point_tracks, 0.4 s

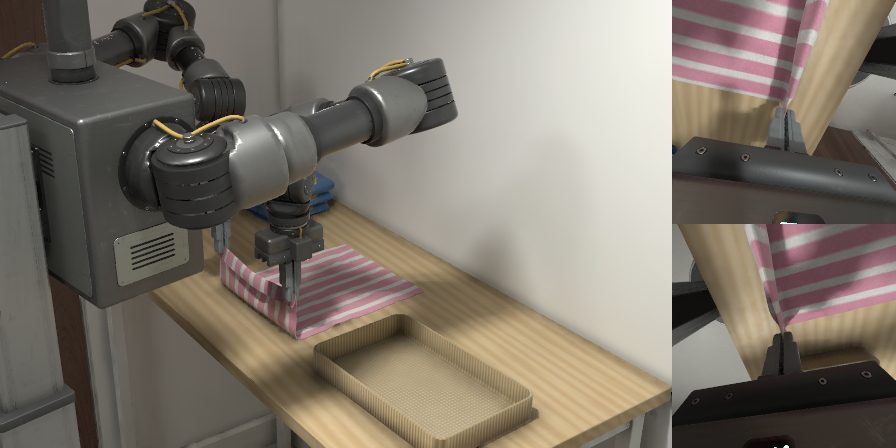R -78 117 1642, 0 92 40, 80 -24 55, 2. L -217 40 1819, 0 91 41, -80 24 -55, 2. Base. Camera 867, 0 -91 -41
0: (288.1, 227.4, 1.594)
1: (284.3, 293.2, 1.636)
2: (295.1, 289.5, 1.648)
10: (217.7, 185.5, 1.770)
11: (215.8, 245.8, 1.813)
12: (226.0, 242.8, 1.825)
base: (0.000, 0.000, 0.000)

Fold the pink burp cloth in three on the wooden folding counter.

0: (316.1, 215.7, 1.623)
1: (308.3, 281.3, 1.661)
2: (317.7, 278.8, 1.672)
10: (244.4, 175.0, 1.801)
11: (238.7, 235.0, 1.839)
12: (247.6, 233.0, 1.850)
